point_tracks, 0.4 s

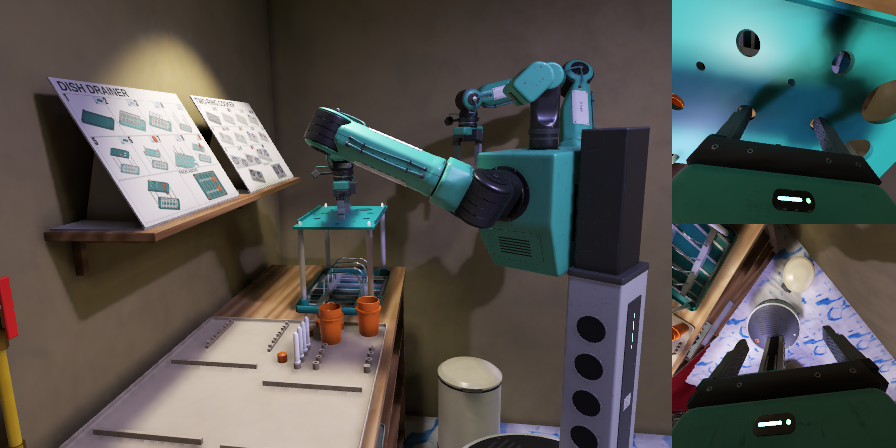R 448 -208 1621, 4 98 19, 75 -15 64, 110. L 28 -26 1574, 4 98 19, 21 -19 96, 90. Base. Camera 546, -4 -98 -19
0: (467.1, 126.0, 1.598)
1: (455.4, 163.4, 1.579)
2: (477.2, 160.6, 1.663)
10: (342.2, 179.0, 1.551)
11: (346.6, 212.4, 1.627)
12: (340.3, 218.3, 1.521)
base: (0.000, 0.000, 0.000)

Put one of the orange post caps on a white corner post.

0: (467.2, 122.8, 1.595)
1: (455.4, 160.2, 1.577)
2: (477.3, 157.6, 1.660)
10: (342.1, 175.8, 1.549)
11: (346.5, 209.4, 1.624)
12: (340.2, 215.1, 1.519)
